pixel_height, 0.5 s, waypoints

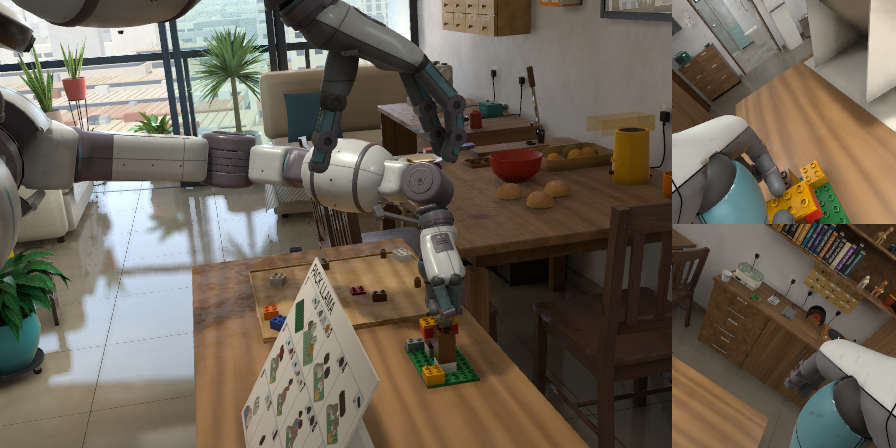R 38 180 827, 0 100 0, 98 0 21, 119, tips 21 -14 152, 30 130 154, 6 130 155. L 146 596 1258, 0 100 0, -20 0 98, 8, tips 24 -36 133, 27 -74 134, 9 -55 79. Base. Camera 684, -2 30 95, 100 7 0

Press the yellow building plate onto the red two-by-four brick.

R384150503t500500500 L440321086500500500492t500490497i501509497m500500501 B500500500
